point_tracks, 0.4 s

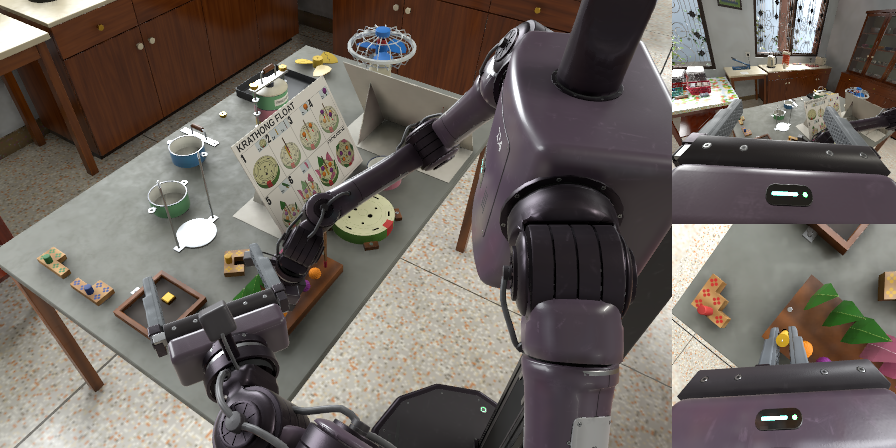R -151 188 1128, -42 69 59, -18 -70 69, 12. L -147 55 579, -41 -60 69, 91 -29 29, 110. Base. Camera 1041, 0 -70 -71
0: (286.1, 273.8, 1.058)
1: (266.9, 314.3, 1.117)
2: (265.6, 302.6, 1.139)
10: (234.0, 353.9, 0.496)
11: (259.4, 253.6, 0.598)
12: (145.8, 290.7, 0.560)
base: (0.000, 0.000, 0.000)

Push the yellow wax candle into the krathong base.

0: (309.8, 244.4, 1.044)
1: (287.7, 281.6, 1.114)
2: (288.3, 274.3, 1.128)
10: (234.5, 353.7, 0.496)
11: (259.9, 253.5, 0.598)
12: (146.2, 290.5, 0.560)
